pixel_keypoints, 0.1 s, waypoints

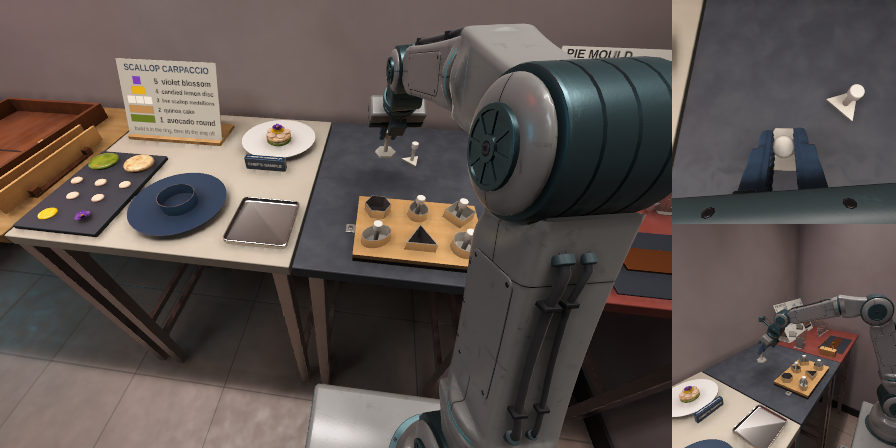R 124 -215 704, -1 17 98, 100 -1 1, 16. Base. Camera 485, 0 -69 -72

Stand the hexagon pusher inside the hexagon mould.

R561348408544390423553390424 B500500500
